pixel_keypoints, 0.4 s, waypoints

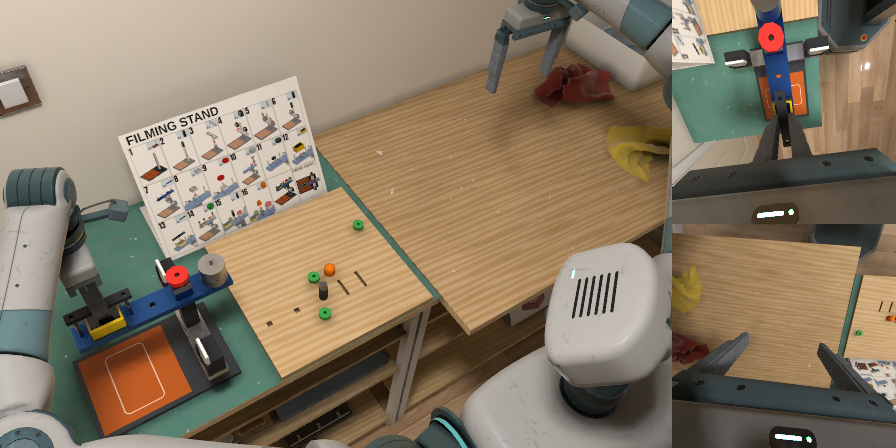R 384 -308 1283, -2 65 76, -90 33 -30, 128. L -388 129 989, -2 65 76, 52 66 -54, 17. Camera 1123, 2 -64 -76

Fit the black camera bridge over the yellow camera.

R695204500708267500652294500 L242559512266631515262617506
